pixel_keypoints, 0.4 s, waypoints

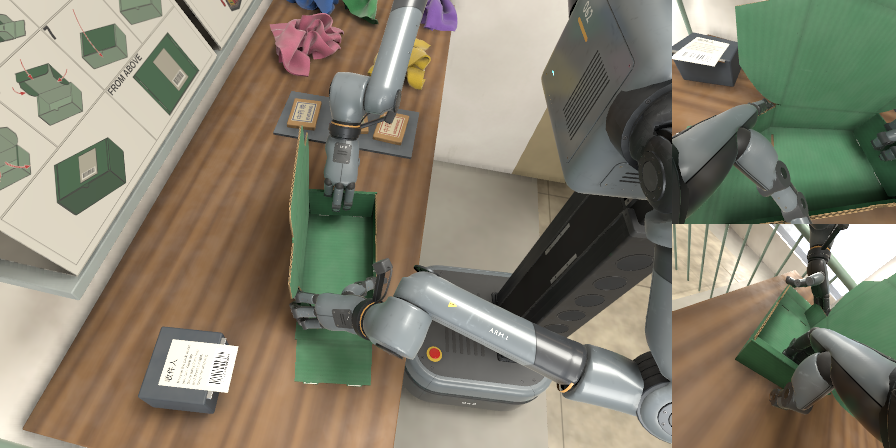R 17 -65 960, -7 52 85, -13 84 -52, 37, tips 16 21 123, 26 74 124, 6 75 125, -13 39 67. L 5 121 836, 9 -21 97, 97 -22 -13, 96, tips 17 37 106, 32 -130 106, 6 -131 107, -20 -131 104. Base. Camera 808, 2 -56 -83

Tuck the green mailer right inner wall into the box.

R509393518508443506506467504t500500500i500499500m500497499r500505510 L496634510530587510472605508t490494503i500502501m500500500r500500499 B500500500
